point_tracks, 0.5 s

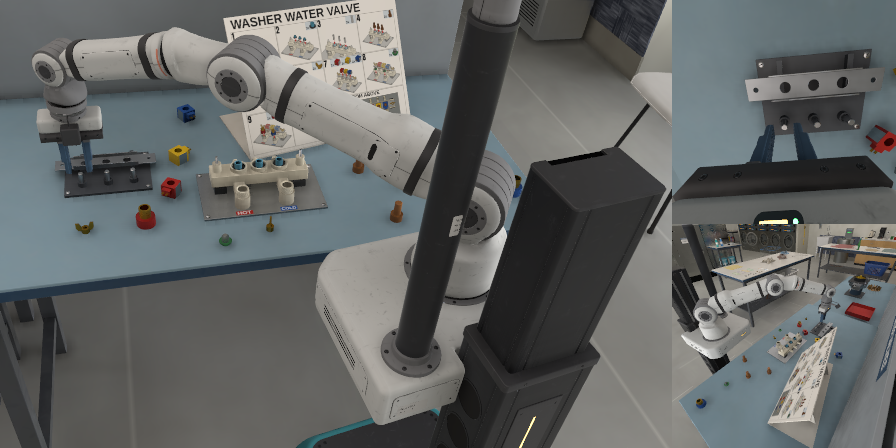R -507 -115 1355, -9 75 65, 96 -11 26, 27. Base. Camera 893, 9 -75 -65
0: (67.7, 112.2, 1.277)
1: (65.0, 165.5, 1.349)
2: (90.1, 163.5, 1.361)
base: (0.000, 0.000, 0.000)

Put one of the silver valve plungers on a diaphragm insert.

0: (69.9, 121.3, 1.289)
1: (67.2, 173.7, 1.362)
2: (92.1, 171.5, 1.374)
